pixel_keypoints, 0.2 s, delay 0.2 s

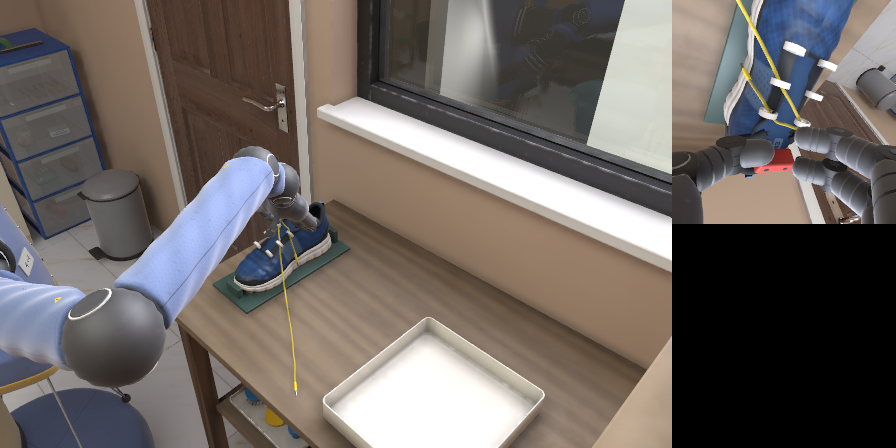R -117 -13 1384, -3 25 97, -91 -40 7, 17, tips 0 -20 159, 15 19 160, -15 19 160. Base. Camera 961, -2 -81 -59

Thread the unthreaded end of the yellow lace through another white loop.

R459482497457505498448491496t500500500i500500500m500500500 B500500500
